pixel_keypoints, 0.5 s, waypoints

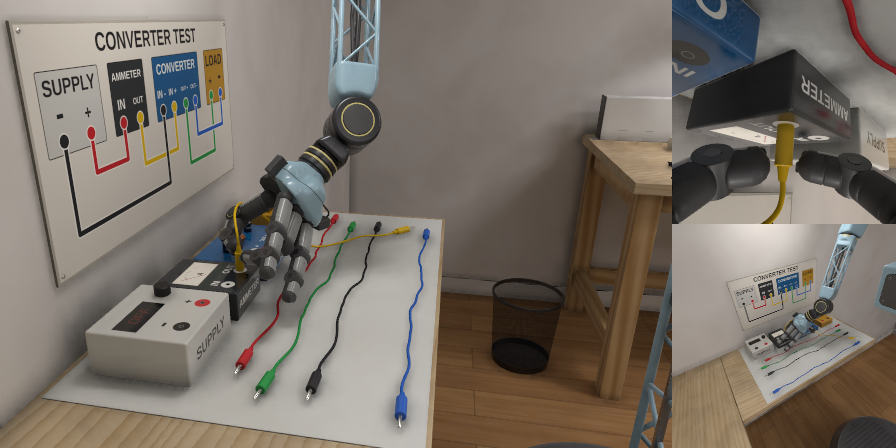R -149 48 842, -63 74 -23, 63 30 -72, 18, tips 0 -22 157, 30 111 168, 0 20 160, -30 113 167. Camera 408, 0 -94 -35

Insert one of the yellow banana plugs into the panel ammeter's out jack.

R468388539438489538456490538t500499501i500514489m500500500r500512490
